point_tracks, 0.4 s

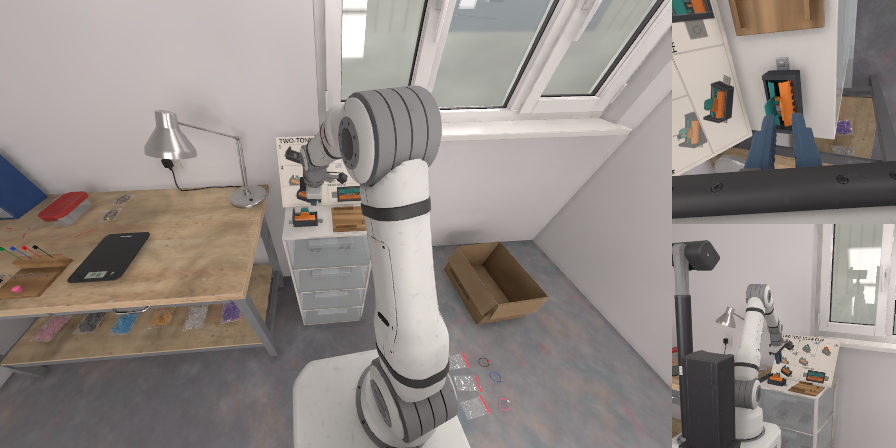R -80 -88 807, -10 42 90, 4 91 -42, 15. Camera 1551, 0 -71 -70
0: (313.3, 178.7, 0.699)
1: (312.8, 194.5, 0.814)
2: (312.7, 202.9, 0.800)

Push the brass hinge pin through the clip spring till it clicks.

done
